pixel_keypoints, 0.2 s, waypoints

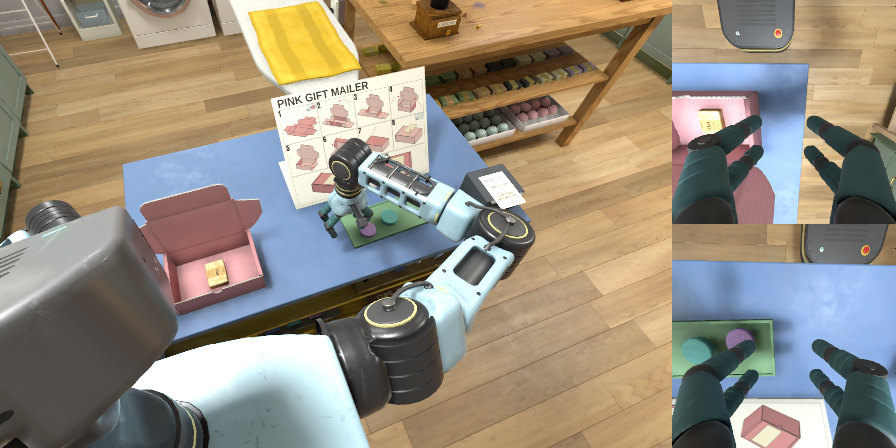R 23 -1 895, -3 56 83, -93 29 -23, 58, tips 18 -37 131, 19 37 131, -19 37 131, -19 -37 131. L -424 130 734, -2 56 83, -94 28 -21, 46, tips 19 31 131, 19 -31 131, -19 -31 131, -19 31 131. Base. Camera 1627, 2 -56 -83

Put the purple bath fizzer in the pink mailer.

R537443520546481518517497517t500499500i500501500m500500500r500500500 L260552500272603499309585501t500500500i500499500m500500500r500500500 B500500500
